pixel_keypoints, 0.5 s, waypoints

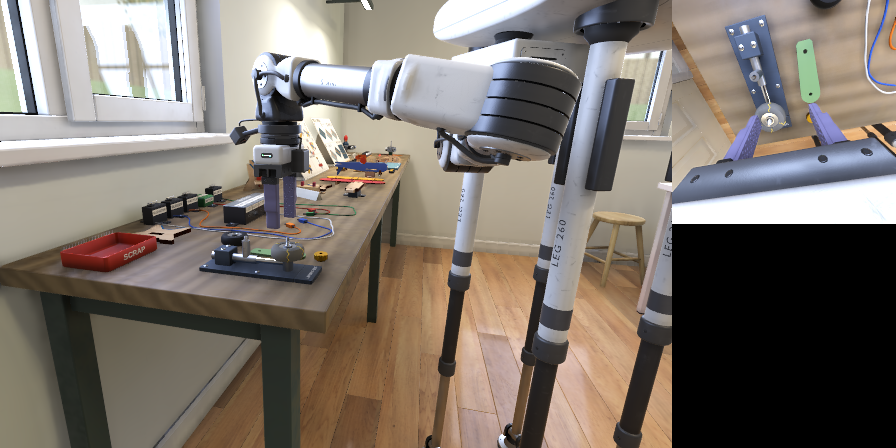R -93 -14 647, -1 97 26, 23 -25 94, 67. Base. Camera 252, 2 -96 -26

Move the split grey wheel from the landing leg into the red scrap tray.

R449425467442545466459522470 B500500500
